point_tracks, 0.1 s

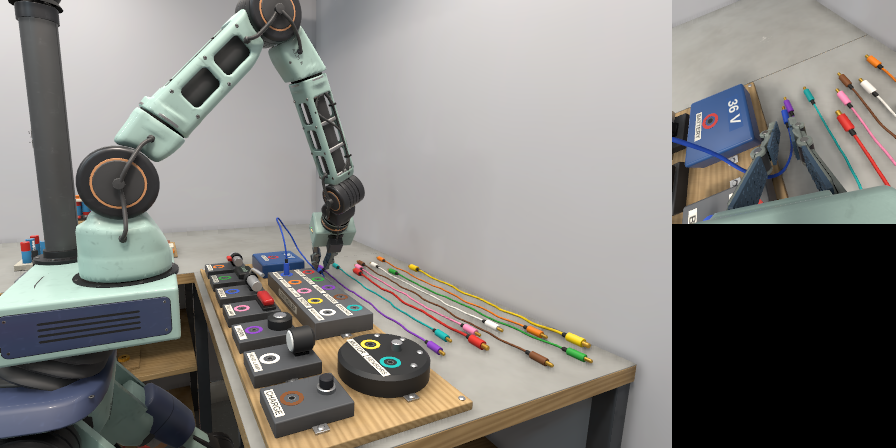R -38 100 1042, -19 58 79, 96 -4 26, 18. Base. Camera 309, 1 -99 -17
0: (328.6, 235.8, 0.948)
1: (313.4, 261.6, 1.038)
2: (327.4, 260.7, 1.047)
base: (0.000, 0.000, 0.000)

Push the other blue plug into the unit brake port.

0: (330.4, 240.9, 0.936)
1: (314.0, 266.4, 1.025)
2: (328.1, 265.5, 1.036)
